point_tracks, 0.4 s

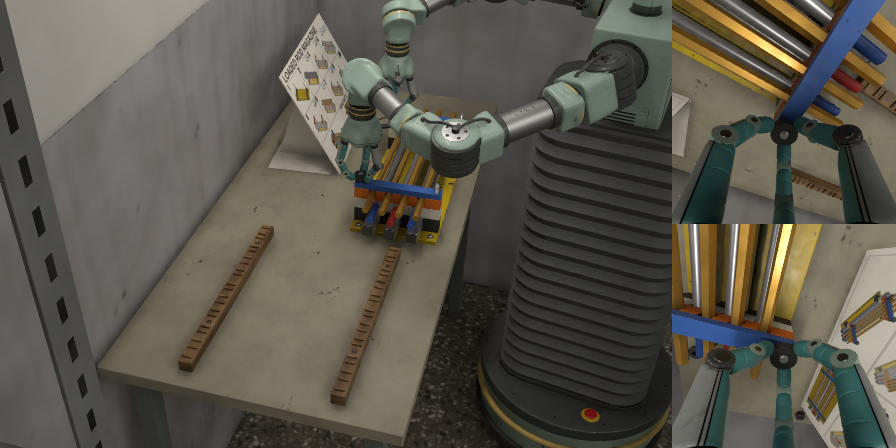R 153 -307 2128, 0 81 59, -86 -30 41, 27, tips 0 -22 147, 18 10 146, -19 11 146. L 57 -116 1864, 0 81 58, 69 42 -59, 26, tips 0 21 147, 18 -10 147, -18 -11 146. Base. Camera 1119, 0 -81 -58
0: (395.6, 62.6, 2.058)
1: (401.6, 107.3, 2.119)
2: (385.7, 103.0, 2.138)
3: (0.000, -0.022, 0.147)
4: (0.018, 0.010, 0.146)
5: (-0.019, 0.011, 0.146)
10: (360.9, 125.8, 1.794)
11: (367.4, 176.1, 1.850)
12: (353.0, 168.3, 1.878)
13: (0.000, 0.021, 0.147)
14: (0.018, -0.010, 0.147)
15: (-0.018, -0.011, 0.146)
base: (0.000, 0.000, 0.000)

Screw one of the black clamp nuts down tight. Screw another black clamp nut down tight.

0: (395.7, 62.3, 2.057)
1: (395.5, 107.6, 2.116)
2: (391.7, 102.1, 2.140)
3: (0.000, -0.014, 0.144)
4: (0.010, 0.005, 0.142)
5: (-0.010, 0.005, 0.142)
10: (360.9, 125.5, 1.794)
11: (360.4, 175.6, 1.852)
12: (360.2, 168.3, 1.877)
13: (0.000, 0.012, 0.143)
14: (0.006, -0.003, 0.140)
15: (-0.006, -0.002, 0.141)
